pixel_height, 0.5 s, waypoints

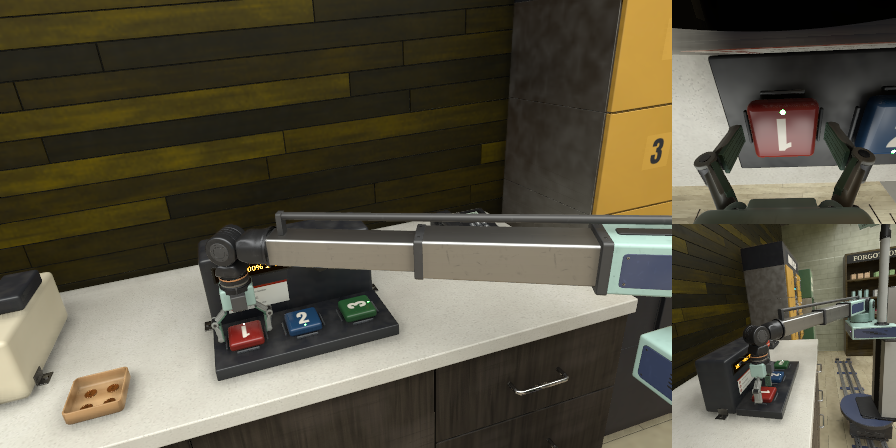R -263 616 852, 0 100 0, 96 0 28, 96. Base. Camera 660, -3 39 92, 100 9 0

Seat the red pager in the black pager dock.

R242320087 B500499500
